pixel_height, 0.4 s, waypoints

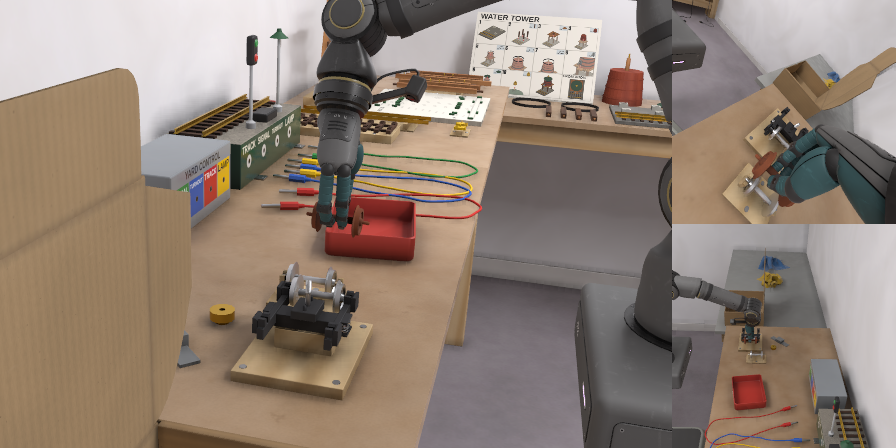R 18 294 849, 2 99 12, -23 12 -97, 3, tips 13 31 104, 17 46 106, 3 47 105. Base. Camera 404, 2 34 94, 100 -5 0

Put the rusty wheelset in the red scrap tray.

R366188094490501502497t501510497i500491497m500496498 B500500500
